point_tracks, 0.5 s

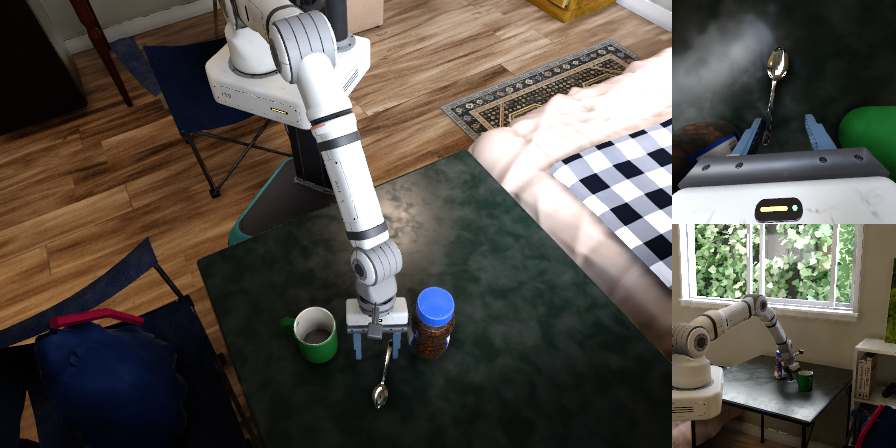R 80 250 929, 5 84 54, -100 4 4, 60. Camera 1610, -6 -60 -80
0: (375.5, 304.8, 0.863)
1: (396.1, 349.7, 0.927)
2: (355.2, 350.7, 0.930)

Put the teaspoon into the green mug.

0: (375.0, 305.0, 0.864)
1: (393.0, 349.8, 0.929)
2: (357.3, 350.6, 0.931)
